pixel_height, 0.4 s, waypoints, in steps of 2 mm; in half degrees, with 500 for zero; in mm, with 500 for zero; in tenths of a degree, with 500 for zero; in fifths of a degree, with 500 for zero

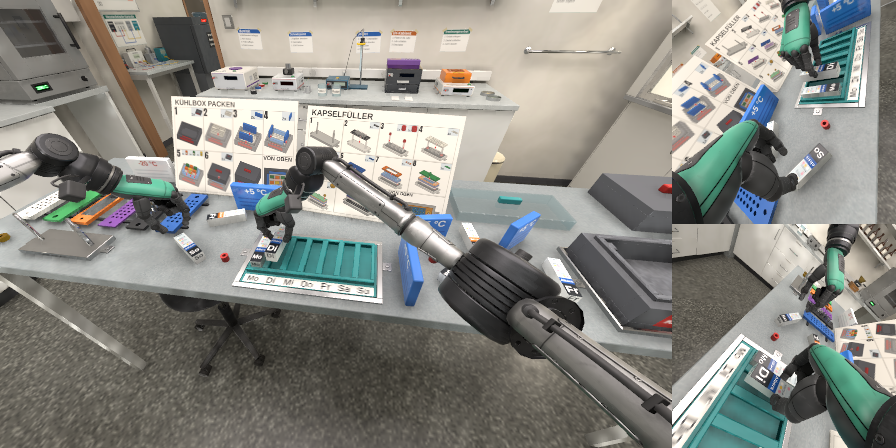R -139 397 411, 1 100 1, -99 0 17, 11, tips 17 28 124, 16 64 125, 6 45 62, -10 43 56, -22 42 51. L -382 371 426, 1 100 -1, -80 0 -60, 17, tips 15 -24 124, 15 -70 125, 7 -43 74, -10 -40 66, -22 -39 59. Base. Head 3 36. Camera 1341, 0 66 75, 100 0 0

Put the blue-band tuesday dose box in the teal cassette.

R277241465509495498489t501514496i502487496m500500500r500500500l500500500 L173224485500501500499t500500500i500500500m500500500r500500500l500500500 B500500500
